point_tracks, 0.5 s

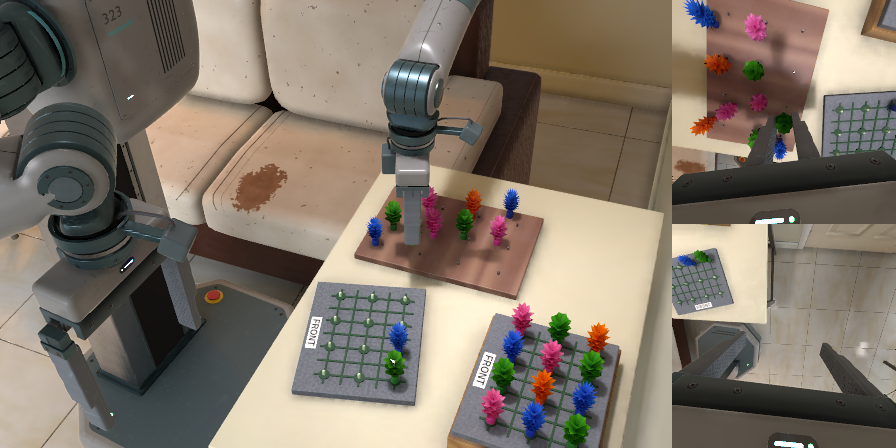R -192 142 759, 7 74 66, -48 61 -63, 128. L 122 8 1195, 7 75 66, -8 66 -74, 26. Base. Camera 867, -7 -75 -66
0: (114.4, 280.6, 0.680)
1: (189.8, 312.9, 0.806)
2: (95.5, 418.8, 0.713)
10: (411.5, 168.5, 1.116)
11: (411.3, 238.1, 1.178)
12: (411.4, 218.8, 1.212)
base: (0.000, 0.000, 0.000)

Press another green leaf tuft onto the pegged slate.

0: (114.0, 280.7, 0.680)
1: (189.5, 313.0, 0.806)
2: (95.2, 419.0, 0.713)
10: (406.1, 169.4, 1.015)
11: (406.0, 239.2, 1.087)
12: (406.7, 229.9, 1.102)
